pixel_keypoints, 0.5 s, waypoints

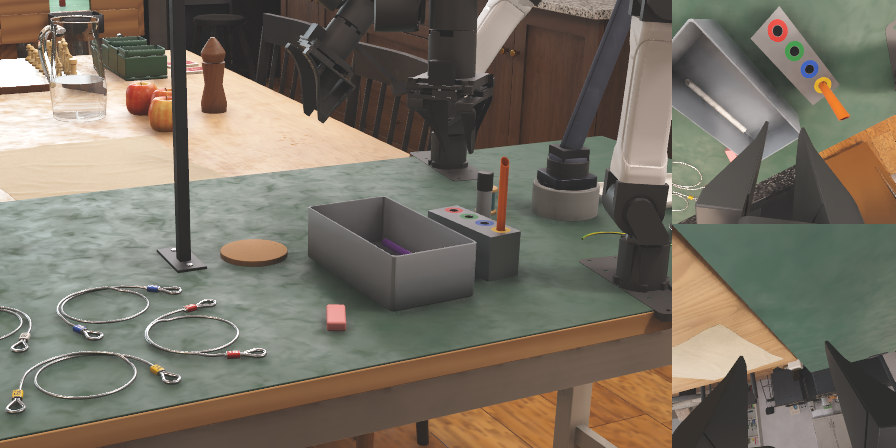R -31 -185 1853, -59 81 0, 32 24 -92, 75. L 153 -101 1401, -1 97 26, 93 10 -35, 30. Camera 505, 2 -95 -31

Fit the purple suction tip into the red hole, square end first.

R523245500 L572280503601409524563419509
